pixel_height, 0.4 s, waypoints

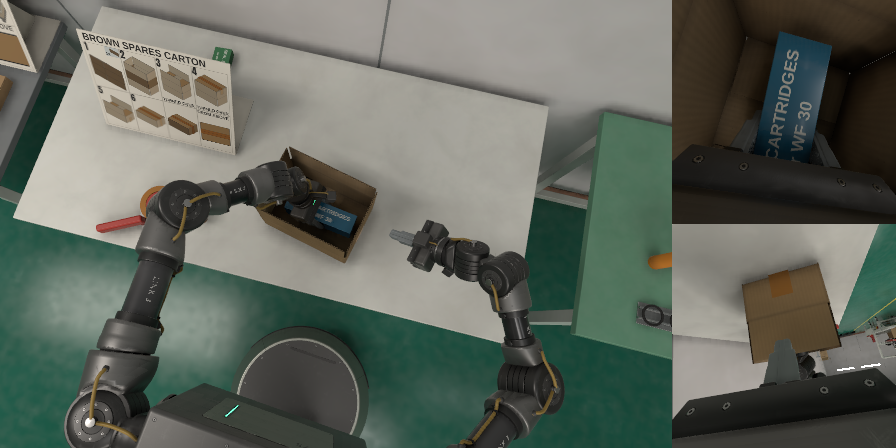R 148 1084 210, -72 58 39, -47 0 -88, 0. L -39 1225 296, 39 91 -16, -38 0 -93, 55. Base. Camera 1271, 0 98 22, 100 0 0

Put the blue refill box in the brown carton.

R395234187 L322214045500500500524 B500500500
